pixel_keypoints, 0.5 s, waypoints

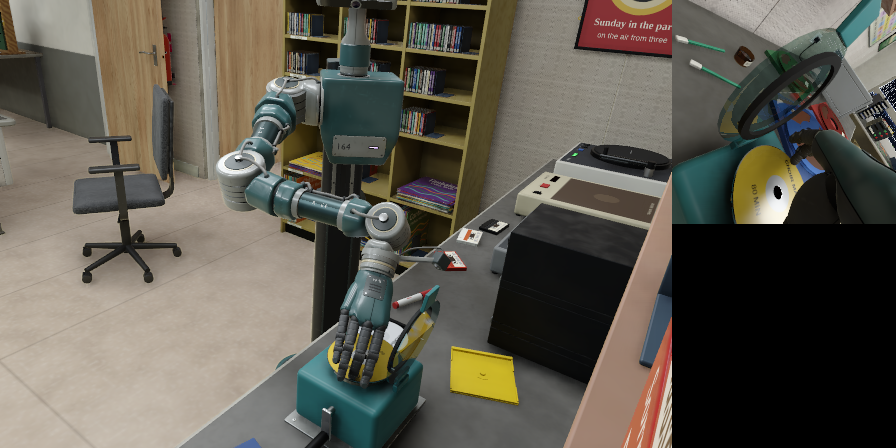R 44 219 836, -25 91 33, -12 30 -94, 96, tips 16 -23 117, 23 121 117, 4 97 126, -14 121 116, -28 113 96. Camera 662, 5 -91 -41

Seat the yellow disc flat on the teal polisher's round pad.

R544610507t499502501i500500500m500496500r500500500l500500500
